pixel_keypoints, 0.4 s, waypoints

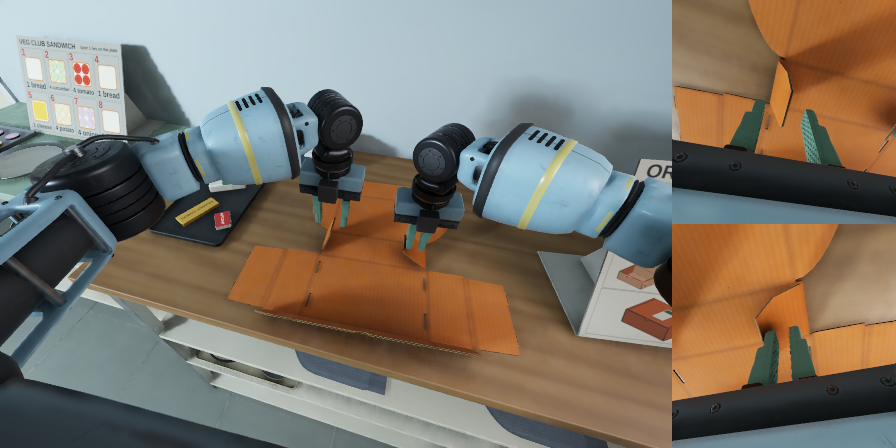R 162 38 571, 0 70 72, 98 13 -13, 13. L -10 -13 577, -3 70 71, 98 16 -12, 41. Base. Camera 489, 0 -70 -71

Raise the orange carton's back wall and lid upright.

R597449393554526398602517433 L487413533498488529475483526 B500500500
